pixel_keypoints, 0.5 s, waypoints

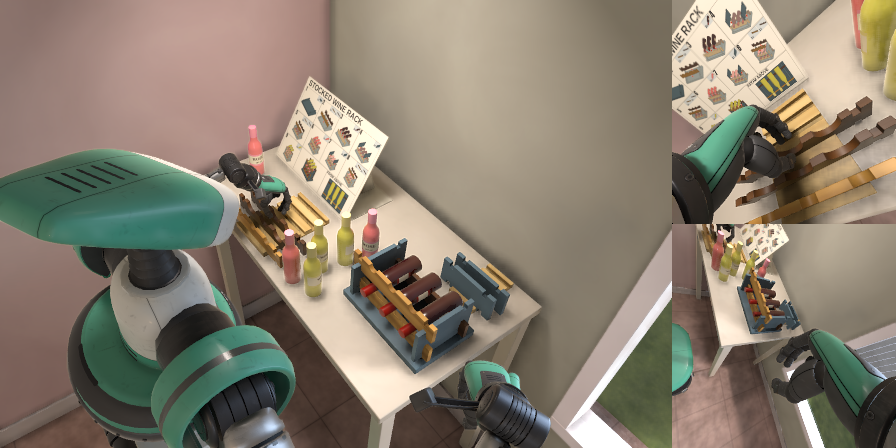R 205 287 815, 0 71 71, 18 -69 70, 25, tips 15 27 124, 24 67 125, 6 67 125, -10 40 66, -22 39 59. L -171 -35 1499, -1 72 70, -80 41 -44, 23, tips 15 -28 124, 24 -67 125, 6 -65 125, -10 -40 66, -21 -39 60. Base. Camera 1093, 1 -71 -70

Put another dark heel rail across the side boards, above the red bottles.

R647716500630798498630753502t500499500i499499499m500500500r500500499l501500499 L439445516436496517446489514t500493499i500504500m500505499r500500499l500500499 B500500500
